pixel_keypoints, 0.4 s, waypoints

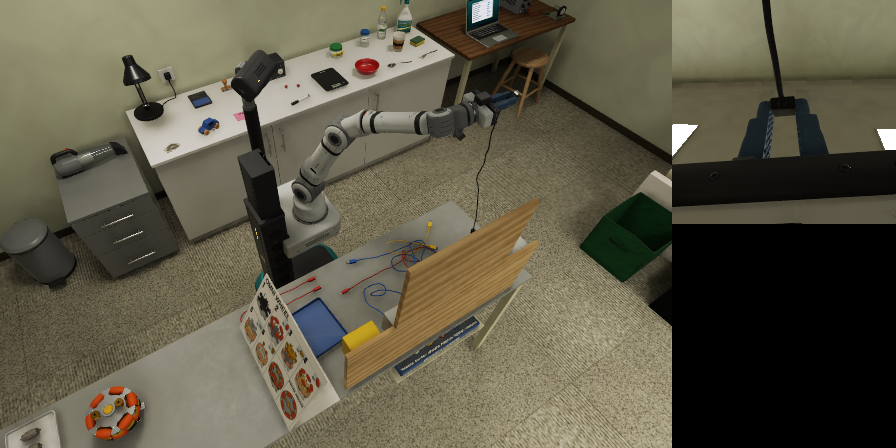R 501 -364 1191, 92 -36 15, -38 -73 57, 20. Base. Camera 1481, -1 -62 -78

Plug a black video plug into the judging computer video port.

R635330499673314505668309495 B500500500
